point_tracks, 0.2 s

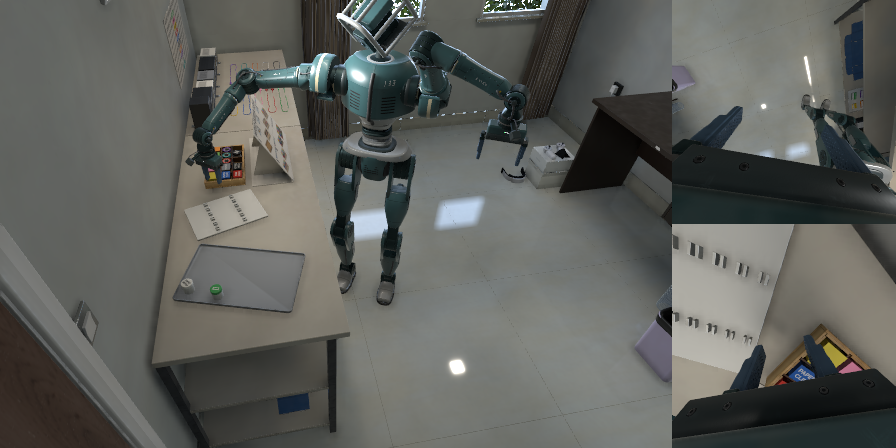R -530 -195 1820, 1 73 68, -89 -30 34, 54. L 523 -213 1358, 0 73 68, -95 -22 24, 110. Base. Camera 1984, 0 -73 -68
0: (206.4, 154.5, 1.739)
1: (219.3, 180.2, 1.808)
2: (205.7, 175.6, 1.833)
10: (507.2, 123.9, 1.277)
11: (476.2, 153.5, 1.374)
12: (518.0, 160.8, 1.343)
base: (0.000, 0.000, 0.000)

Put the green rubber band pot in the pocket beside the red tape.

0: (200.8, 160.3, 1.711)
1: (214.9, 185.0, 1.787)
2: (198.9, 182.4, 1.800)
10: (507.2, 124.0, 1.277)
11: (476.2, 153.5, 1.374)
12: (518.0, 160.9, 1.343)
